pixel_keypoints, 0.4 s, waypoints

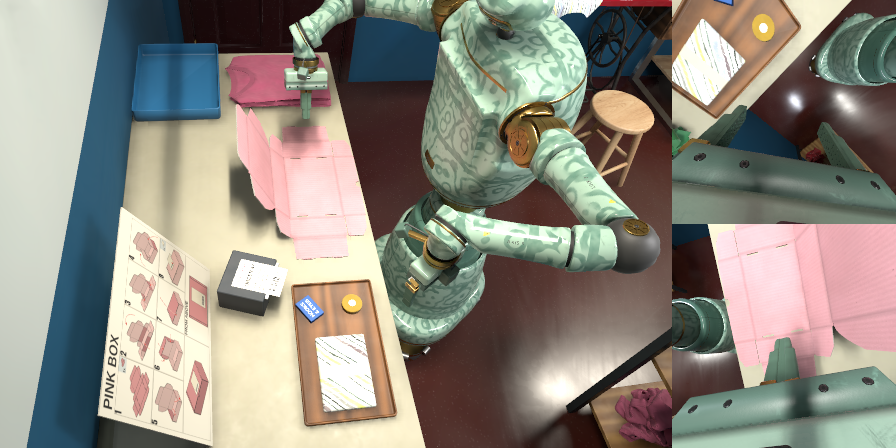R -84 -305 1442, -3 86 51, -98 7 -18, 0. L 189 129 1094, -7 57 82, 75 -51 42, 100. Base. Camera 1123, 10 -60 -79

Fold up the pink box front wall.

R469270500 L583525575596546564552580583 B500500500
